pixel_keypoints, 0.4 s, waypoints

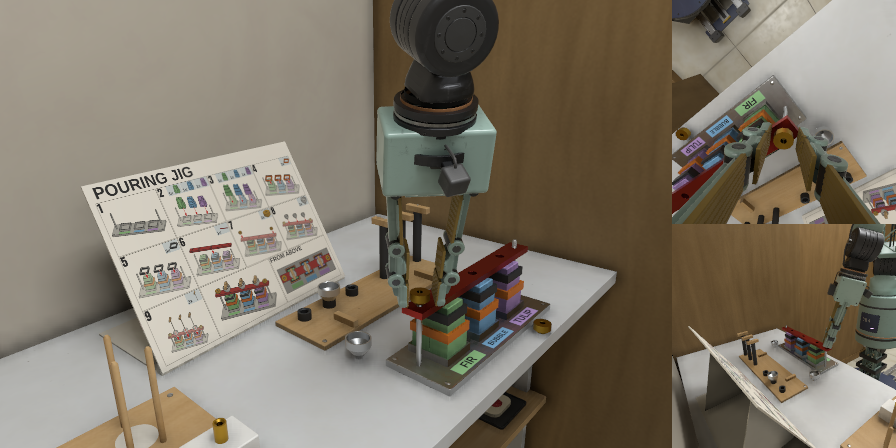R 114 83 717, 3 83 56, -100 4 -1, 36. Camera 456, -3 -95 -32

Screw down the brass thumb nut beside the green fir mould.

R588472514603586506563592498
